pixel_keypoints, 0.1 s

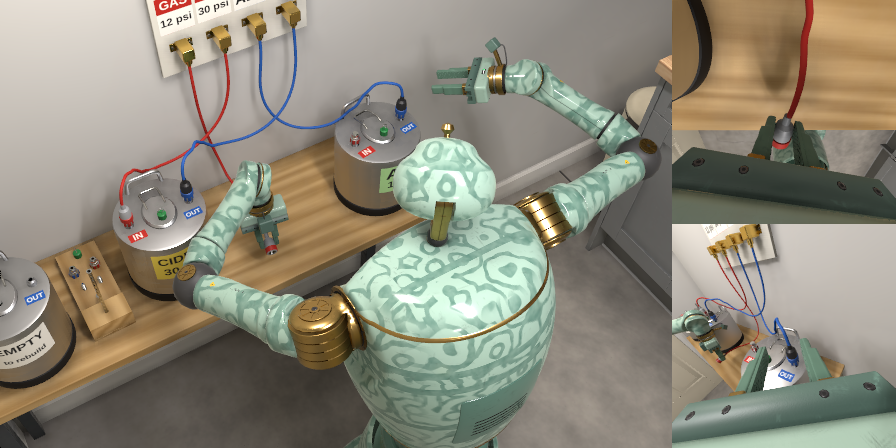R 241 -331 1820, -92 -4 40, 29 -74 60, 44. L -161 40 1864, 9 66 75, 94 -30 15, 24. Base. Camera 1591, 1 -61 -79

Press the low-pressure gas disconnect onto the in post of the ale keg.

R653284500 L431464490445506494436510497 B500500500
